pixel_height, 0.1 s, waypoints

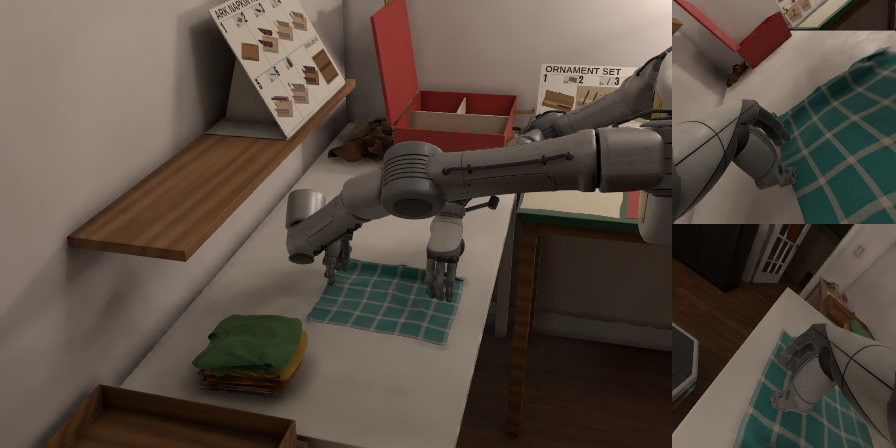R 204 848 1377, -1 100 -3, -33 -3 -94, 43, tips 14 21 134, 25 80 135, 6 81 135, -11 81 132. L -30 850 1462, 1 100 3, -33 3 -94, 43, tips 14 -21 134, 25 -80 135, 6 -81 135, -11 -81 131. Base. Camera 888, -2 45 89, 100 4 0

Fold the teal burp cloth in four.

R447289035500500500500t500500500i500500500m500500500r500500500 L336273034500498500500t500501500i500500500m500499500r500500500 B500500500
